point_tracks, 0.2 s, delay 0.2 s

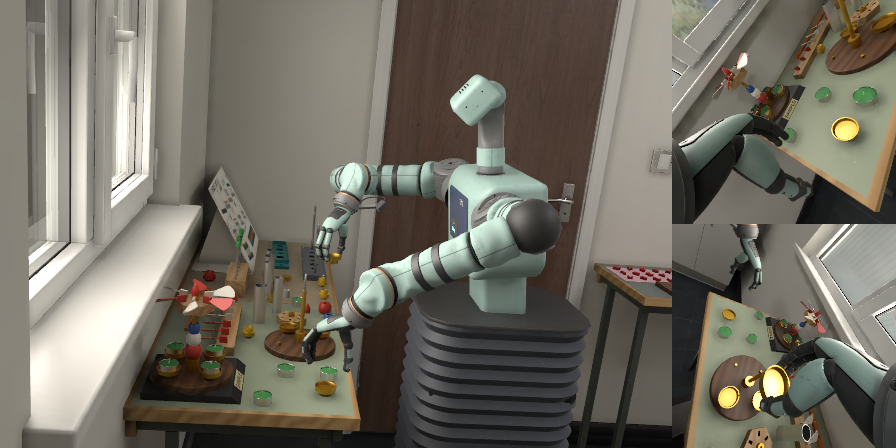R -10 74 1683, -9 97 24, -65 13 -75, 39, tips 13 11 105, 20 62 105, 5 63 105. L -14 267 1357, -9 97 23, 93 16 -33, 61, tips 12 -2 105, 20 -76 105, 5 -76 105. Base. Camera 689, 9 -97 -23
0: (335.1, 205.3, 1.654)
1: (338.5, 251.9, 1.705)
2: (322.7, 255.8, 1.661)
3: (0.013, 0.011, 0.105)
4: (0.020, 0.062, 0.105)
5: (0.005, 0.063, 0.105)
10: (333.1, 302.2, 1.329)
11: (347.1, 365.4, 1.344)
12: (308.6, 355.8, 1.371)
13: (0.012, -0.002, 0.105)
14: (0.020, -0.076, 0.105)
15: (0.005, -0.076, 0.105)
base: (0.000, 0.000, 0.000)

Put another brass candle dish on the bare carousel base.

0: (328.0, 239.4, 1.604)
1: (329.6, 287.2, 1.648)
2: (317.3, 290.8, 1.615)
3: (0.014, 0.026, 0.103)
4: (0.019, 0.054, 0.104)
5: (0.005, 0.056, 0.103)
10: (333.1, 302.3, 1.329)
11: (347.0, 365.4, 1.344)
12: (308.6, 355.8, 1.371)
13: (0.012, -0.003, 0.105)
14: (0.020, -0.075, 0.105)
